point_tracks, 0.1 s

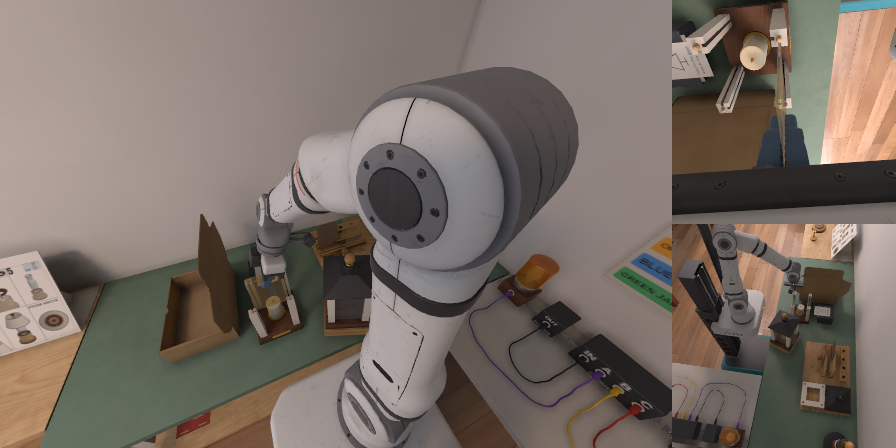R -181 149 582, -27 78 56, 38 62 -68, 2. Base. Camera 799, 0 -74 -67
0: (270.4, 247.0, 0.515)
1: (264.5, 277.0, 0.590)
2: (266.0, 283.8, 0.575)
base: (0.000, 0.000, 0.000)

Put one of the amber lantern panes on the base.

0: (270.7, 248.1, 0.518)
1: (264.9, 278.2, 0.592)
2: (266.3, 284.4, 0.578)
